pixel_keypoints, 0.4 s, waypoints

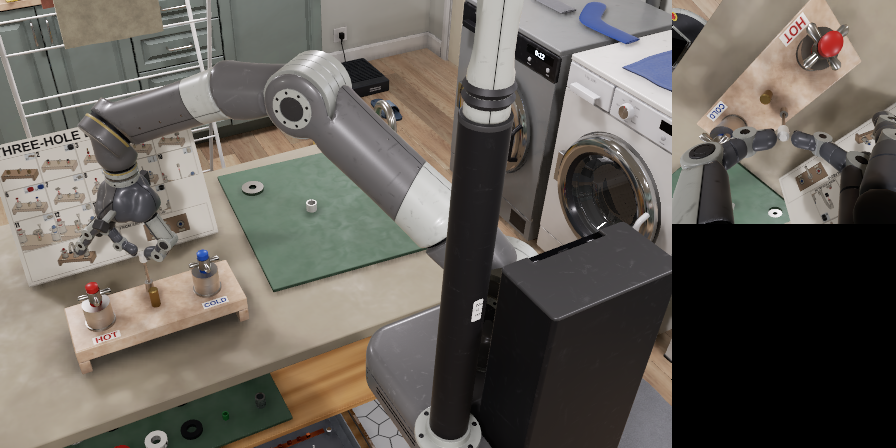R -371 58 1410, 3 79 62, -94 -19 28, 17, tips 0 -21 158, 30 116 164, 0 19 161, -30 115 164. Base. Camera 1054, -2 -79 -61

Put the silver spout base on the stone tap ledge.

R294466500316545499296538500t500500500i500508494m500500500r500508493 B500500500
